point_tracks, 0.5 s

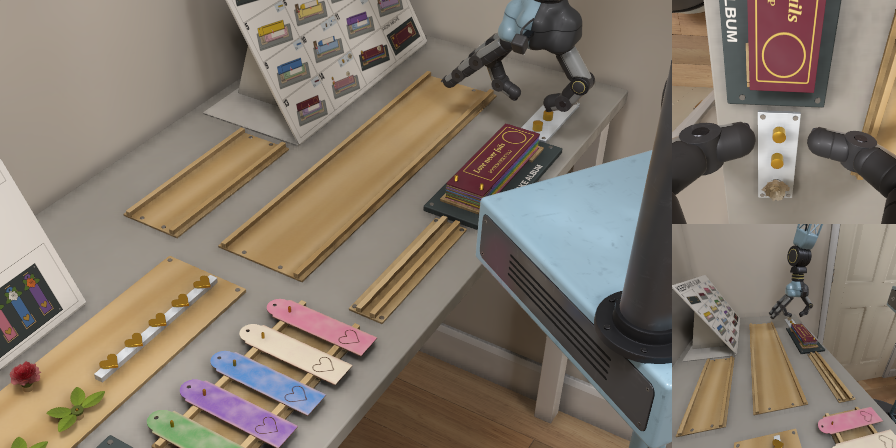R 298 -188 1557, -2 79 61, -84 -34 42, 38, tips 0 -34 158, 30 124 157, 0 28 160, -30 124 157. Camera 853, -1 -80 -60
0: (540.3, 29.0, 1.484)
1: (547.1, 105.9, 1.545)
2: (512.0, 94.9, 1.569)
3: (0.000, -0.034, 0.158)
4: (0.030, 0.124, 0.157)
5: (0.000, 0.028, 0.160)
6: (-0.030, 0.124, 0.157)

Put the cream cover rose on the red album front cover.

0: (555.5, 16.3, 1.518)
1: (560.2, 91.8, 1.580)
2: (526.9, 81.3, 1.603)
3: (0.000, -0.033, 0.158)
4: (0.030, 0.125, 0.156)
5: (0.000, 0.027, 0.160)
6: (-0.030, 0.125, 0.157)
